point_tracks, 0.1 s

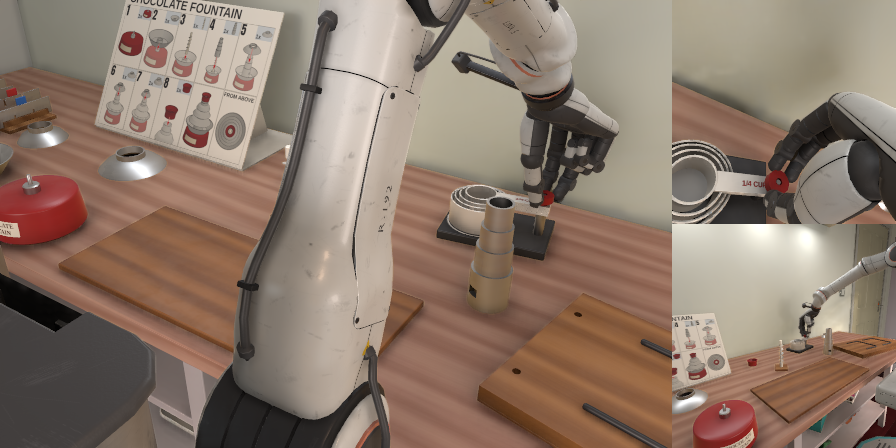R 322 -51 1006, 0 87 50, 74 -33 58, 20, tips 21 46 176, 34 88 178, 8 88 177, -15 61 79, -31 60 72. Base. Camera 553, 0 -87 -50
0: (557.0, 115.8, 0.946)
1: (536.3, 193.6, 0.994)
2: (550.9, 185.7, 1.018)
3: (0.021, 0.046, 0.176)
4: (0.034, 0.088, 0.178)
5: (0.008, 0.088, 0.177)
6: (-0.015, 0.061, 0.079)
7: (-0.031, 0.060, 0.072)
base: (0.000, 0.000, 0.000)

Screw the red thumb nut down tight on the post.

0: (555.5, 115.6, 0.947)
1: (536.3, 191.3, 1.001)
2: (548.1, 187.4, 1.013)
3: (0.022, 0.053, 0.175)
4: (0.033, 0.085, 0.177)
5: (0.008, 0.084, 0.176)
6: (-0.015, 0.062, 0.079)
7: (-0.031, 0.059, 0.072)
